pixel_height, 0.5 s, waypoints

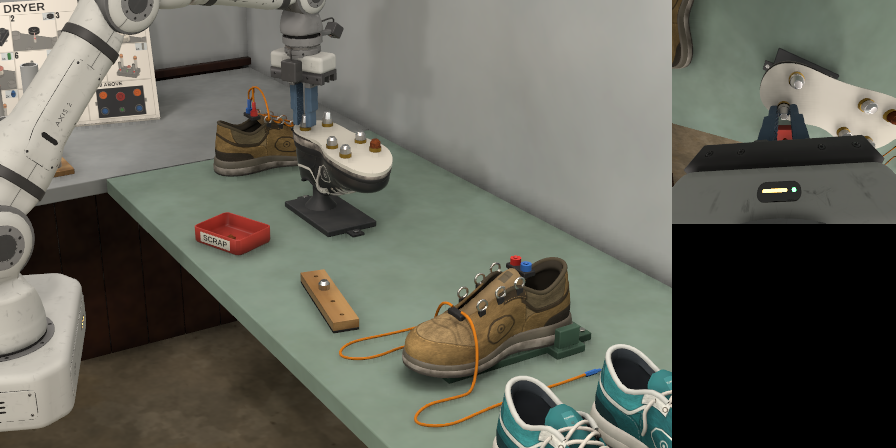R -65 598 1917, 0 100 0, 82 0 -57, 16. Camera 777, -1 39 92, 100 1 0

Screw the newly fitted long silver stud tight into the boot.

R304117179500424500510
